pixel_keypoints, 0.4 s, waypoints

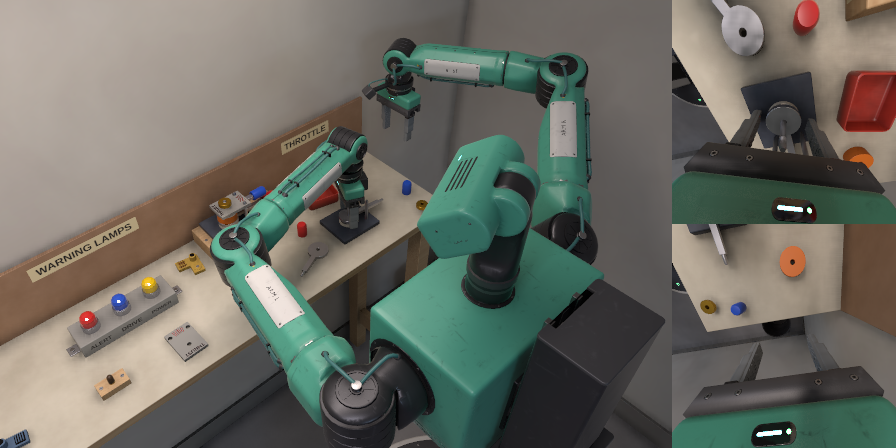R 160 -248 1569, 3 72 69, -66 -51 56, 67. L 32 -26 1478, 3 72 69, -28 -66 70, 66. Base. Camera 1041, -2 -72 -69

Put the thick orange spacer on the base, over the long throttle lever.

R519344504 L505385444504430449509464446 B500500500
